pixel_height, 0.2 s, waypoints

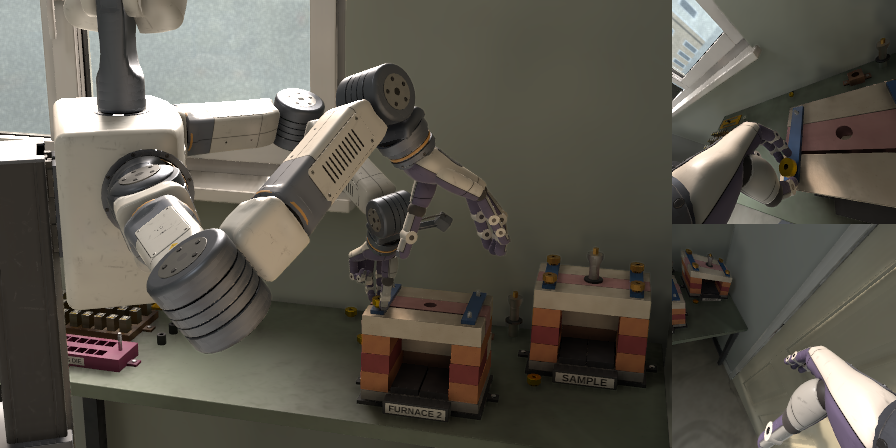R 143 405 1203, 0 100 0, 96 0 27, 96, tips 15 -12 123, 21 106 124, 4 106 125, -13 107 122, -28 104 102. L 85 689 1742, 0 100 0, 26 0 -97, 29, tips 15 -25 124, 24 -69 126, 6 -69 125, -10 -40 66, -21 -39 60. Base. Camera 896, 0 30 95, 100 0 0

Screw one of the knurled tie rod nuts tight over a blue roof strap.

R447245491t500500500 L379297206500501499500t500499500m500500500r500500499l500500500 B500500500
